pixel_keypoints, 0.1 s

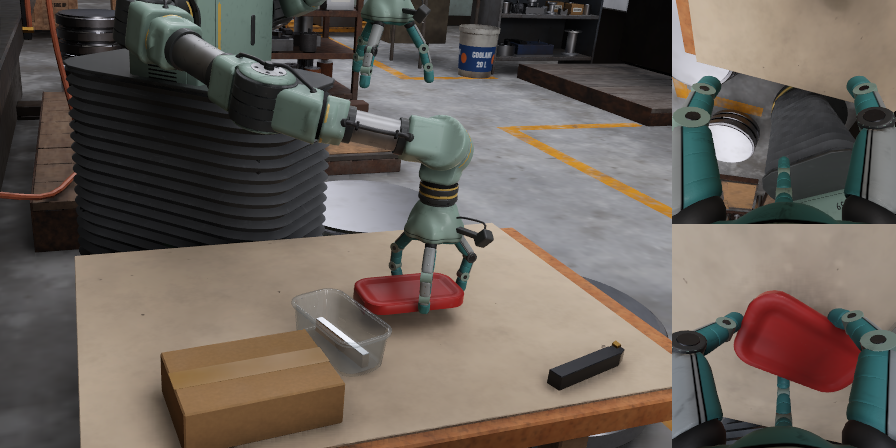R 148 102 1199, -5 93 37, -95 6 -29, 104, tips 0 -57 147, 55 30 147, -53 30 147. L 86 -270 1333, -6 93 38, -44 31 -84, 142, tips 0 82 147, 71 -41 147, -71 -41 147. Camera 580, 6 -93 -37

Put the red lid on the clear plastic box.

R594438466620544461553548475t500516499i475488499m525488499 L552171500528285500563265500
